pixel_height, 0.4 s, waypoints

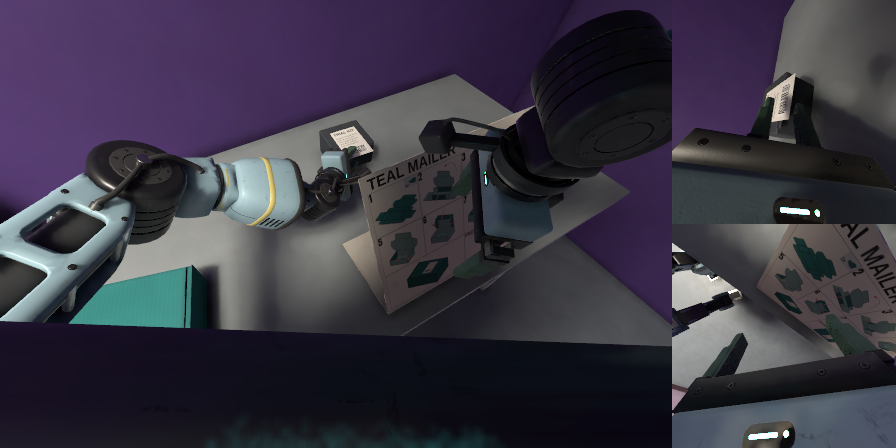R 168 311 207, -3 99 16, 16 -15 98, 110. L 42 501 548, 38 26 89, 16 93 -34, 28. Base. Head 2 56. Camera 592, 0 83 56, 100 0 0

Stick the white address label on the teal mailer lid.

R462226281 L353153088500499500500 B500500500
